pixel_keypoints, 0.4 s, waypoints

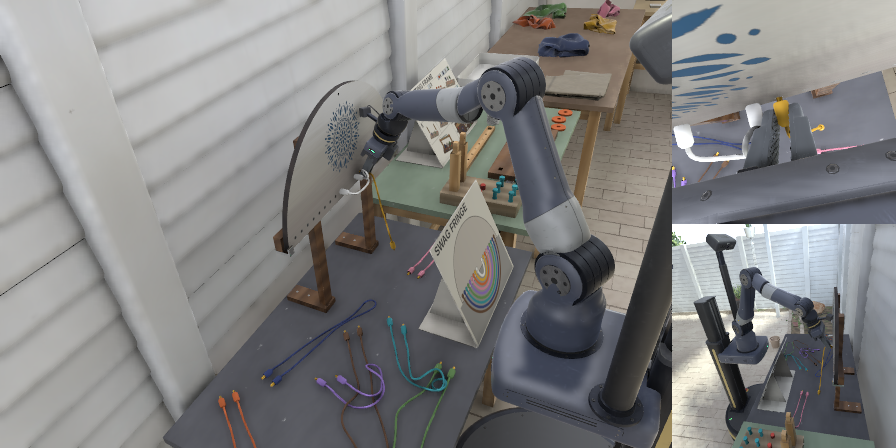R 84 -147 1409, -32 62 72, 50 -54 68, 13. Base. Camera 1040, -10 -81 -57

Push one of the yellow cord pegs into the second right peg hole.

R544368503525419506528414500
